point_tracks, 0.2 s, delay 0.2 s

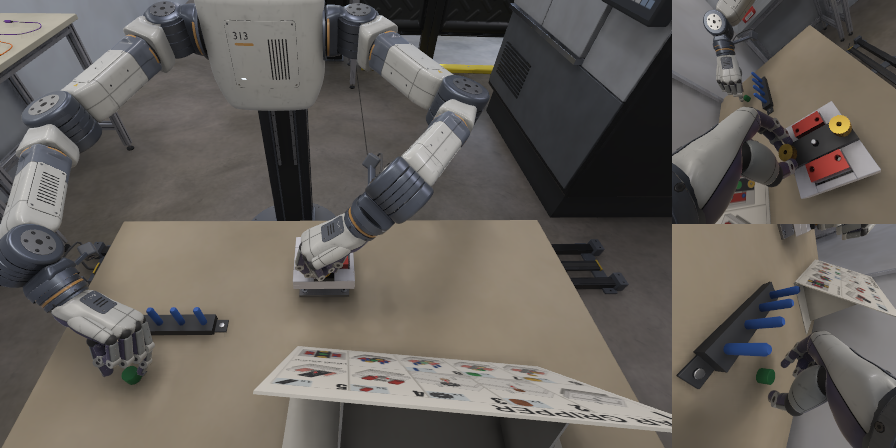R -339 230 549, 0 97 23, 100 -1 3, 24, tips 15 20 125, 15 73 126, 6 44 74, -10 40 66, -21 39 60. L -21 80 619, -1 67 74, 100 -6 7, 18, tips 16 -31 124, 23 -64 125, 6 -63 125, -10 -42 56, -22 -42 51. Camera 607, 1 -67 -74
0: (112.3, 297.4, 0.521)
1: (110.0, 366.6, 0.548)
2: (137.5, 366.1, 0.549)
3: (0.015, 0.020, 0.125)
4: (0.015, 0.073, 0.126)
5: (0.006, 0.044, 0.074)
6: (-0.010, 0.040, 0.066)
7: (-0.021, 0.039, 0.060)
10: (322.5, 222.4, 0.530)
11: (333.7, 266.1, 0.621)
12: (313.0, 267.6, 0.618)
13: (0.016, -0.031, 0.124)
14: (0.023, -0.064, 0.125)
15: (0.006, -0.063, 0.125)
16: (-0.010, -0.042, 0.056)
17: (-0.022, -0.042, 0.051)

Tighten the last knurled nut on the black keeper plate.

0: (111.8, 297.2, 0.521)
1: (109.5, 366.5, 0.548)
2: (137.2, 365.9, 0.549)
5: (0.006, 0.044, 0.075)
7: (-0.022, 0.039, 0.060)
10: (321.5, 222.3, 0.531)
11: (334.6, 263.0, 0.626)
12: (310.3, 269.8, 0.615)
13: (0.016, -0.025, 0.124)
14: (0.023, -0.070, 0.126)
15: (0.006, -0.068, 0.125)
16: (-0.011, -0.042, 0.056)
17: (-0.021, -0.041, 0.051)
